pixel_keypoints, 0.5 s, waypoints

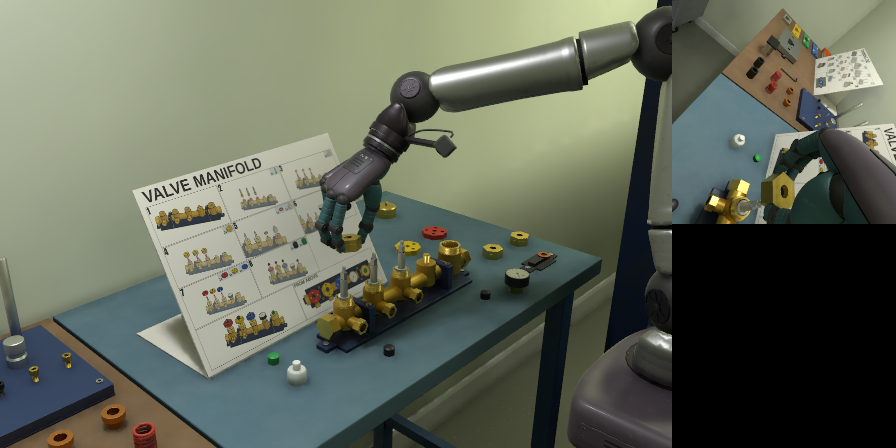R 19 23 1112, -9 89 45, -80 21 -56, 29, tips 16 24 124, 23 67 125, 7 69 125, -10 42 56, -22 42 51. Base. Camera 632, -1 -92 -38

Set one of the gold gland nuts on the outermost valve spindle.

R520419502520523498503530506t501532488i498486496m499483494r500500500l500500500
